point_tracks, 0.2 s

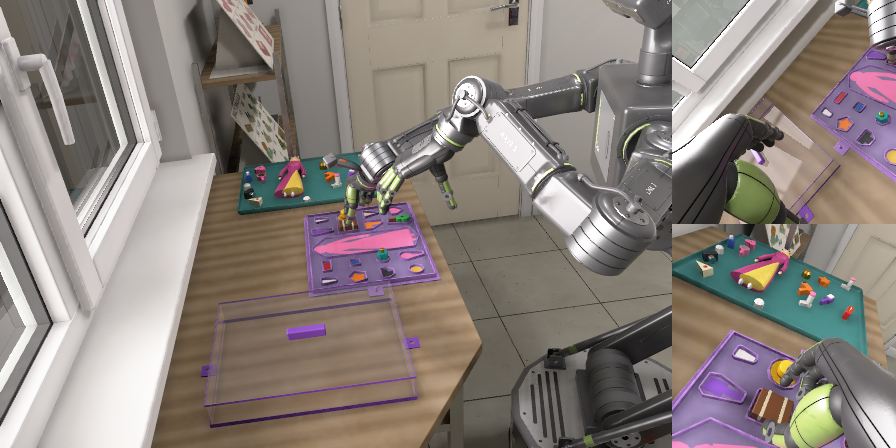R 30 -22 1489, -20 86 46, -8 -48 87, 24, tips 15 19 125, 15 74 126, 6 43 73, -10 41 62, -21 39 58. L 149 -38 1094, 11 86 49, 97 1 -24, 96, tips 15 12 123, 21 -106 124, 4 -106 125, -13 -107 122, -28 -104 102. Base. Camera 762, -11 -86 -49
0: (357.9, 169.9, 1.434)
1: (348.0, 218.5, 1.470)
2: (346.2, 209.9, 1.509)
3: (0.015, 0.019, 0.125)
4: (0.015, 0.074, 0.126)
5: (0.006, 0.043, 0.073)
6: (-0.010, 0.041, 0.062)
7: (-0.021, 0.039, 0.058)
10: (414.6, 140.0, 1.035)
11: (450.3, 202.2, 1.081)
12: (385.6, 201.9, 1.108)
13: (0.015, 0.012, 0.123)
14: (0.021, -0.106, 0.124)
15: (0.004, -0.106, 0.125)
16: (-0.013, -0.107, 0.122)
17: (-0.028, -0.104, 0.102)
base: (0.000, 0.000, 0.000)

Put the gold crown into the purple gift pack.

0: (358.9, 154.9, 1.415)
1: (348.7, 204.5, 1.451)
2: (346.9, 196.1, 1.490)
4: (0.015, 0.073, 0.126)
5: (0.006, 0.043, 0.074)
6: (-0.010, 0.041, 0.064)
7: (-0.021, 0.039, 0.060)
10: (414.8, 140.2, 1.035)
11: (450.4, 202.4, 1.081)
12: (385.7, 202.1, 1.108)
